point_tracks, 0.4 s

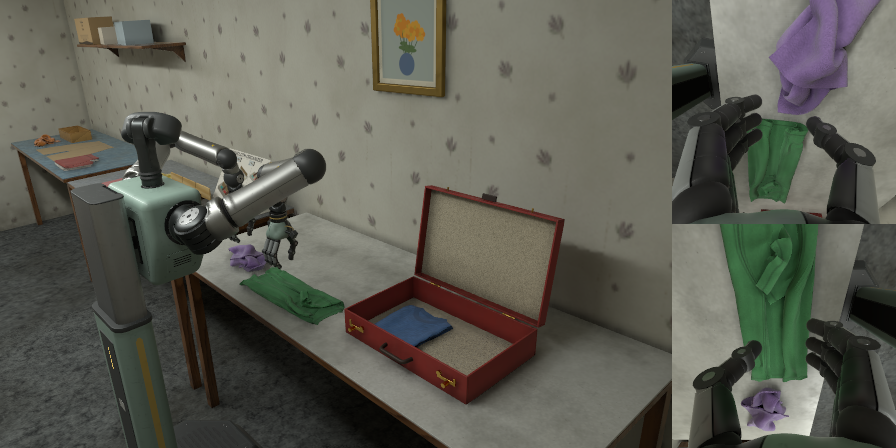R -185 122 1908, 6 93 36, -71 29 -64, 51, tips 0 -36 145, 23 34 147, 0 33 147, -23 34 147. L -367 42 2139, 6 93 36, 71 -30 64, 52, tips 0 36 145, 23 -33 147, 0 -34 147, -23 -33 147. Base. Camera 949, -6 -93 -36
0: (278.5, 226.1, 1.866)
1: (289.7, 254.8, 1.931)
2: (273.9, 261.7, 1.886)
3: (0.000, -0.036, 0.145)
4: (0.023, 0.034, 0.147)
5: (0.000, 0.033, 0.147)
6: (-0.023, 0.034, 0.147)
10: (236.8, 204.9, 2.096)
11: (248.3, 231.0, 2.162)
12: (233.1, 236.8, 2.116)
13: (0.000, 0.036, 0.145)
14: (0.023, -0.033, 0.147)
15: (0.000, -0.034, 0.147)
16: (-0.023, -0.033, 0.147)
base: (0.000, 0.000, 0.000)

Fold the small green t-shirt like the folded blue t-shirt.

0: (285.0, 223.0, 1.902)
1: (292.1, 251.6, 1.967)
2: (283.2, 257.4, 1.924)
3: (0.000, -0.026, 0.144)
4: (0.023, 0.026, 0.146)
5: (0.000, 0.026, 0.146)
6: (-0.023, 0.026, 0.146)
10: (235.1, 208.6, 2.070)
11: (244.5, 235.2, 2.135)
12: (234.7, 240.7, 2.090)
13: (0.000, 0.029, 0.145)
14: (0.023, -0.026, 0.147)
15: (0.000, -0.027, 0.147)
16: (-0.023, -0.026, 0.147)
base: (0.000, 0.000, 0.001)
